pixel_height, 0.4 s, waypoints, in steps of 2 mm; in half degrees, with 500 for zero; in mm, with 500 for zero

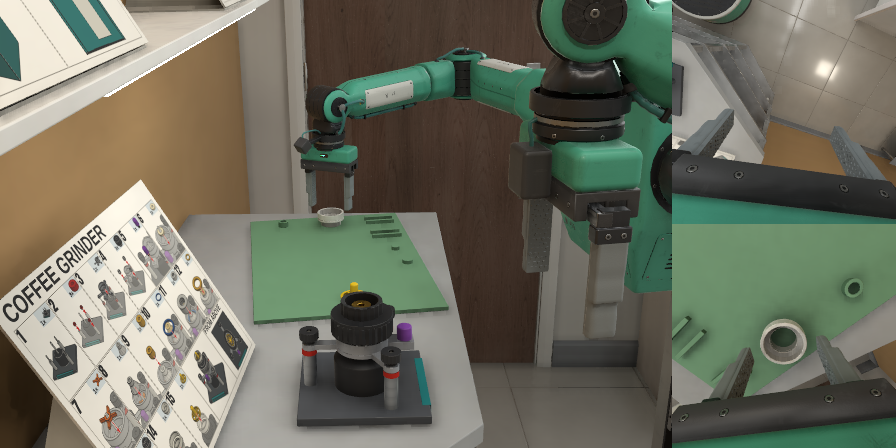R -26 519 1582, 0 100 1, -91 -1 40, 72. L 171 256 557, 0 100 0, 13 0 -99, 110. Camera 1457, -1 34 94, 100 3 0

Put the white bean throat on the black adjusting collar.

R330210458500500500500 L564285601
